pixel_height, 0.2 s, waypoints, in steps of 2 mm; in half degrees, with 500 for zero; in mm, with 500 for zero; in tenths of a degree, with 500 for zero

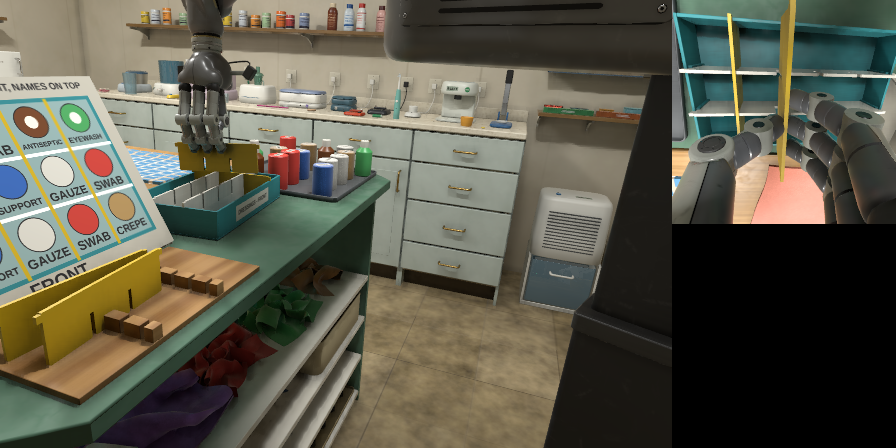R -253 171 981, 3 99 -14, -25 -13 -96, 0, tips 0 -11 175, 30 10 178, 0 10 178, -30 10 178. Base. Camera 1109, 2 33 95, 100 -5 0

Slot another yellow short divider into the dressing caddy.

R209146464t500525486i500485493m500484493r500485493
